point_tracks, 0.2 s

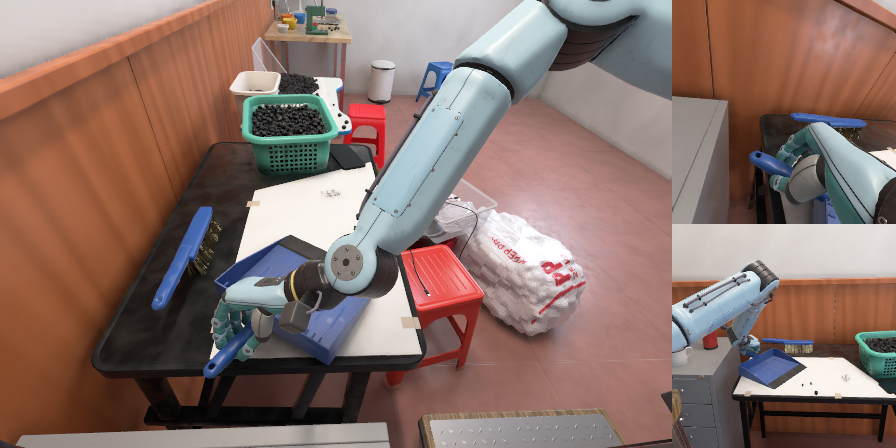R -152 178 469, -40 85 34, -85 -48 20, 16, tips 15 28 124, 21 61 126, 4 59 125, -13 57 122, -28 57 109. Camera 497, 4 -77 -64
0: (258.0, 279.0, 0.428)
1: (242.2, 350.1, 0.465)
2: (222.8, 336.4, 0.473)
3: (0.015, 0.028, 0.124)
4: (0.021, 0.061, 0.126)
5: (0.004, 0.059, 0.125)
6: (-0.013, 0.057, 0.122)
7: (-0.028, 0.057, 0.109)

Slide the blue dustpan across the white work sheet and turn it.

0: (257.0, 279.8, 0.428)
1: (236.6, 347.5, 0.467)
2: (225.3, 339.1, 0.471)
3: (0.014, 0.060, 0.112)
4: (0.020, 0.044, 0.119)
5: (0.005, 0.053, 0.123)
6: (-0.012, 0.050, 0.119)
7: (-0.028, 0.056, 0.108)
